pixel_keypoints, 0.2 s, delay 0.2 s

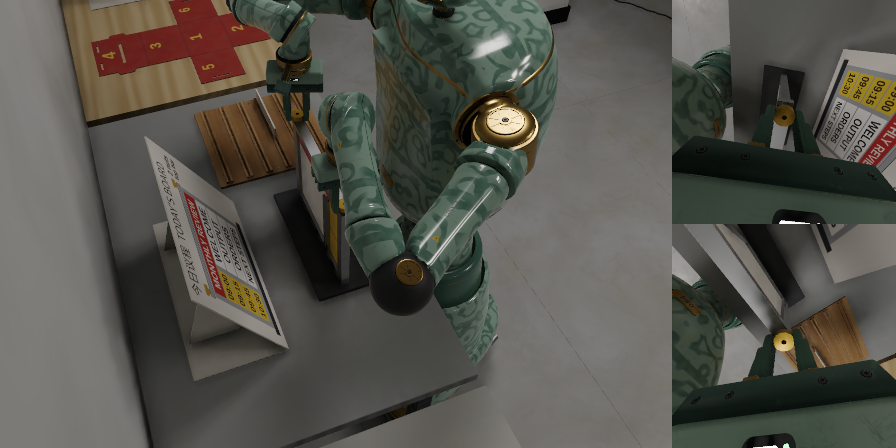R -81 -231 1367, 0 64 77, -100 0 0, 25. L 15 -38 1206, -1 64 77, -95 24 -21, 25. Base. Camera 1155, 0 -64 -77

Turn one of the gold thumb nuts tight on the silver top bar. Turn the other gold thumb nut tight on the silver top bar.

R458264499474334500447335500 L509399500493473499522463501 B500500500
